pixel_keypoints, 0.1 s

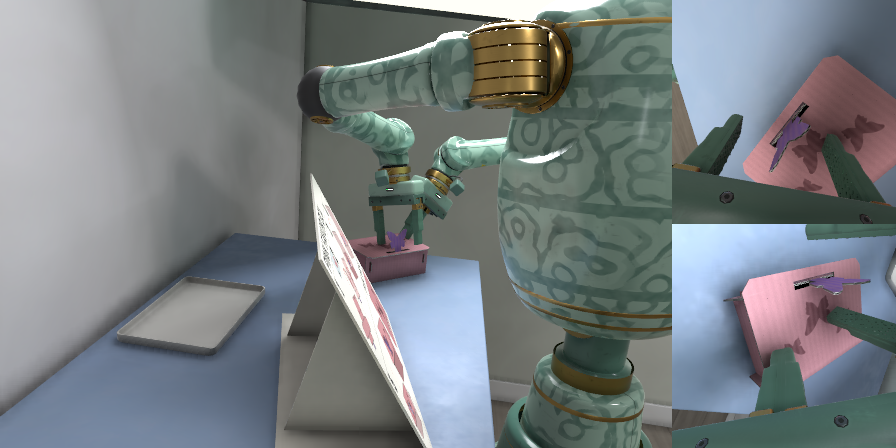R 160 20 1317, -54 84 -8, -65 -47 -59, 0. L 134 31 1234, 8 99 8, -80 1 60, 80. Base. Camera 467, 5 -96 -29

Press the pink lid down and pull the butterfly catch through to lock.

R596448501572519503565511500 L558439500553521497570524505 B500500500
